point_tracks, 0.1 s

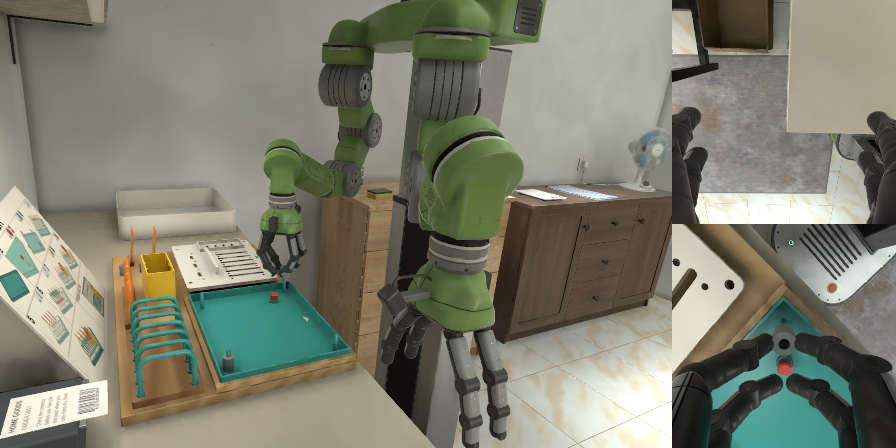R -129 104 1037, -5 96 28, 95 13 -29, 14, tips 19 -14 147, 18 16 147, -18 9 144, -18 -9 144. L 114 184 502, -7 96 29, -45 -28 85, 126, tips 18 74 147, 18 -74 147, -18 -74 147, -18 74 147. Base. Camera 1274, 7 -96 -28
0: (280.8, 218.0, 1.003)
1: (273.4, 266.1, 1.042)
2: (286.7, 268.4, 1.032)
3: (0.019, -0.014, 0.147)
4: (0.018, 0.016, 0.147)
5: (-0.018, 0.009, 0.144)
6: (-0.018, -0.009, 0.144)
10: (450.8, 288.5, 0.467)
11: (399.0, 351.2, 0.564)
12: (483.1, 429.0, 0.440)
13: (0.018, 0.074, 0.147)
14: (0.018, -0.074, 0.147)
15: (-0.018, -0.074, 0.147)
16: (-0.018, 0.074, 0.147)
base: (0.000, 0.000, 0.000)

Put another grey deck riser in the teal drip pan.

0: (280.5, 227.7, 1.010)
1: (275.7, 275.7, 1.046)
2: (283.6, 277.1, 1.040)
3: (0.019, -0.009, 0.145)
4: (0.018, 0.008, 0.144)
5: (-0.018, 0.011, 0.145)
6: (-0.018, -0.011, 0.145)
10: (450.7, 288.6, 0.467)
11: (398.9, 351.4, 0.563)
12: (483.1, 429.2, 0.440)
